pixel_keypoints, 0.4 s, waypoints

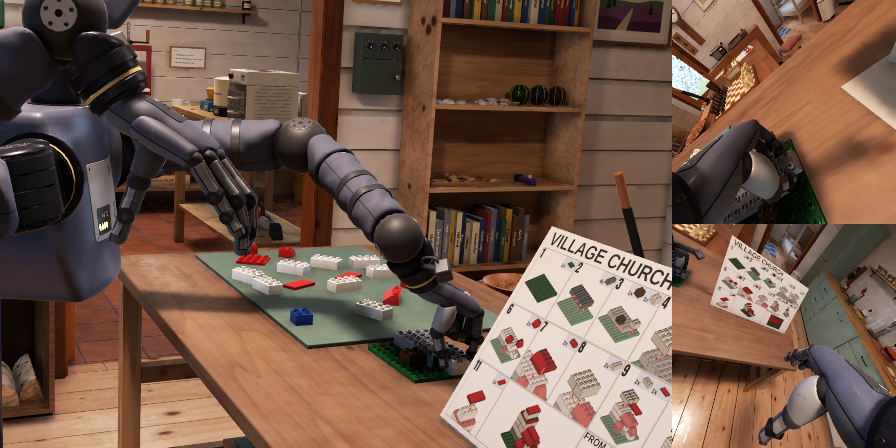R -146 11 870, -5 98 19, 100 6 -1, 96, tips 15 -12 123, 21 106 124, 4 106 125, -13 107 122, -28 104 102. L 186 210 1427, -4 98 19, -91 4 -41, 13, tips 15 -27 124, 15 -66 125, 7 -44 63, -10 -42 56, -22 -42 51. Base. Camera 1295, 5 -98 -19

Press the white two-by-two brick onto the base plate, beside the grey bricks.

R350326500287512500409522500 L623595501612707503623705499t505459481i509543477m500500501r500500500l501501501 B500500500
